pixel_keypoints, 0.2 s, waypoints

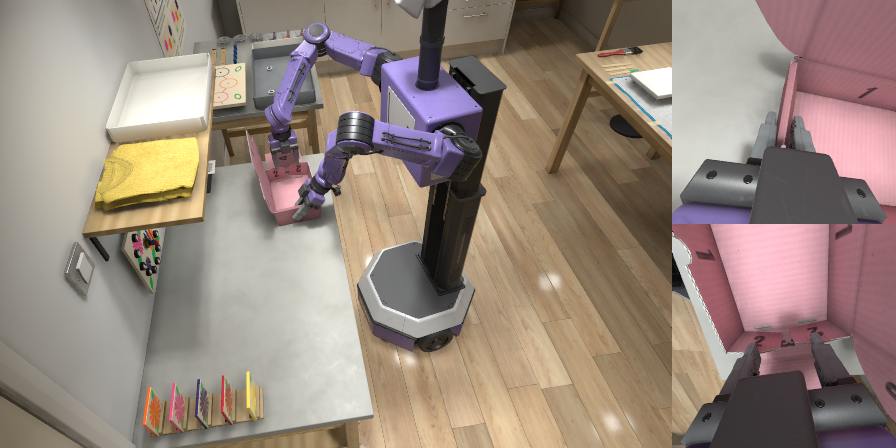R -182 -225 1656, 5 67 74, -96 24 -16, 67. L -134 -36 1539, -59 65 47, -26 -71 65, 22. Base. Camera 1150, -6 -67 -74

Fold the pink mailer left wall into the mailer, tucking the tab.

R446371505462406505438414504 L480449500458480496460488501 B500500500
